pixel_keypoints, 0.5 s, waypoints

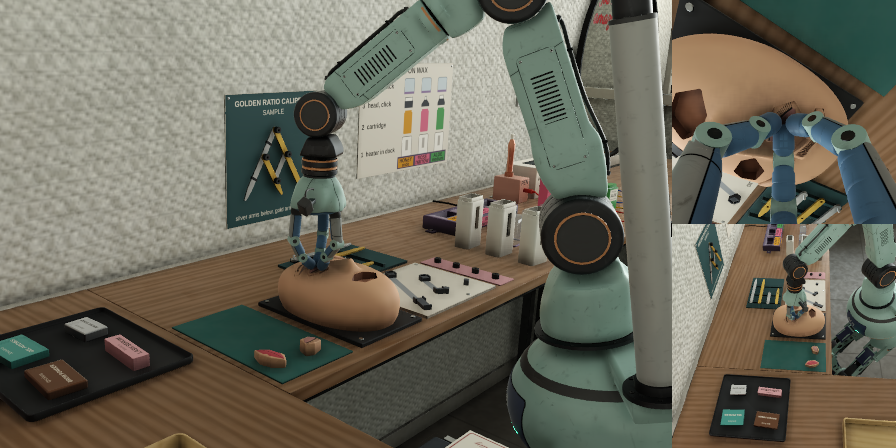R -33 63 1200, -3 97 25, -74 -19 65, 0, tips 0 -11 146, 8 6 146, -3 1 144. Camera 466, 3 -97 -26

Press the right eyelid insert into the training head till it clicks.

R481447461486557456470551462t500490500i509504499m486508502
